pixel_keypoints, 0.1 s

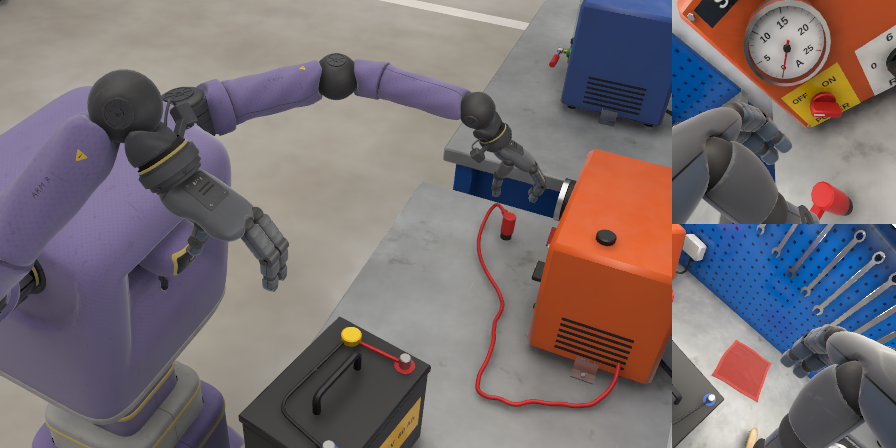R -112 39 853, -1 77 64, 90 29 -33, 83, tips 17 -11 104, 26 92 107, 7 92 107. L 367 -66 1599, 0 77 64, -99 -9 10, 57, tips 17 -4 106, 26 -77 107, 7 -77 107. Camera 1090, 0 -77 -64

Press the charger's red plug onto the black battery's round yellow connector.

R389419500359531500438573500 L686377500656447500696452500t500500500i500499500m500499500
